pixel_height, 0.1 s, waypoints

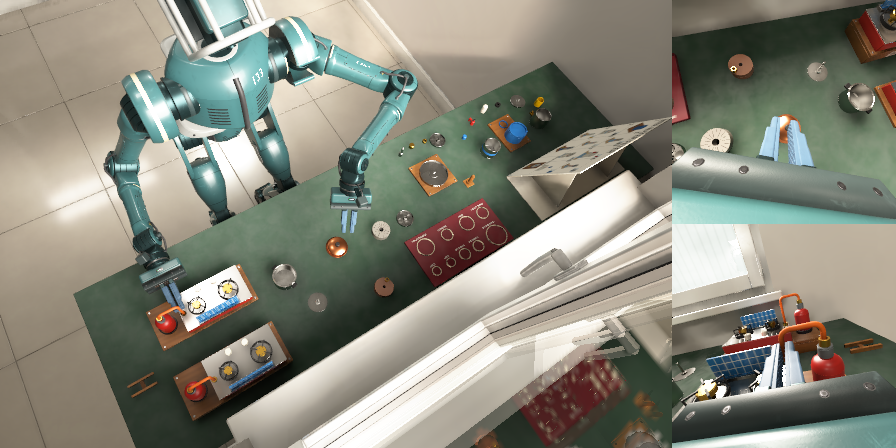R -309 1199 260, 52 0 -86, -86 0 -52, 6. L 145 1165 490, 1 82 -57, -100 1 -1, 12. Base. Camera 1299, 9 92 39, 100 -9 0

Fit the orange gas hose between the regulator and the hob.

R177305095500500500499 L347227134500501500500 B500501500
